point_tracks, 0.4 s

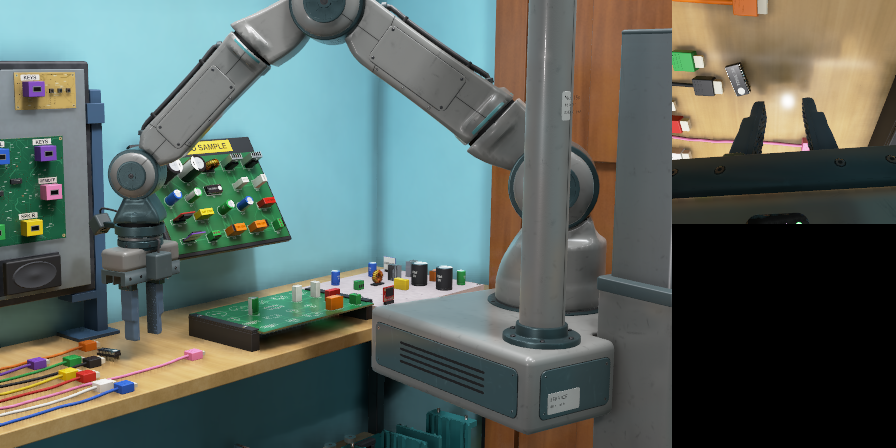R -275 149 1511, 1 99 16, 55 -13 82, 34. Base. Camera 407, 0 -99 -15
0: (139.5, 244.6, 1.492)
1: (129.0, 331.5, 1.489)
2: (155.6, 323.4, 1.533)
base: (0.000, 0.000, 0.000)

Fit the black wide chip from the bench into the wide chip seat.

0: (131.2, 244.2, 1.487)
1: (116.9, 330.5, 1.488)
2: (151.2, 324.3, 1.522)
